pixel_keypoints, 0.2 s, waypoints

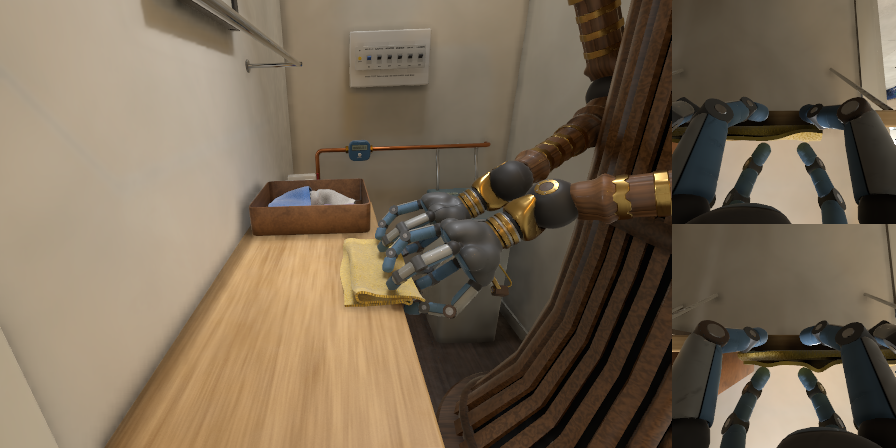R 122 58 751, -83 52 22, -41 -29 -86, 65, tips 0 -43 178, 42 0 179, 0 42 179, -42 0 179. L 120 112 614, -83 51 21, 38 81 -45, 62, tips 0 41 179, 41 0 179, 0 -41 179, -41 0 179. Base. Camera 1202, -3 -93 -36

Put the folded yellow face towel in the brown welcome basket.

R602495500558542495549531505t500505500i496500500m500495500r504500500 L625540499575617503556563496t500495500i495500500m500505500r505500500 B500500500
